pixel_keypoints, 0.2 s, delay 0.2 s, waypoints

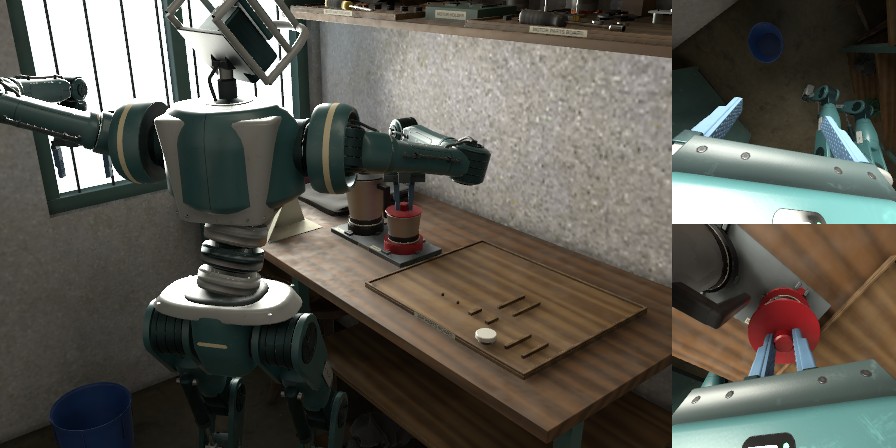R 184 -51 1815, 3 93 37, 100 1 -10, 24. L -629 -129 1683, 2 93 37, 100 0 -8, 110. Base. Camera 779, -3 -93 -38

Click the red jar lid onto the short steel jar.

R567407500555471500578471500 L242352500275422500225422501 B500500500
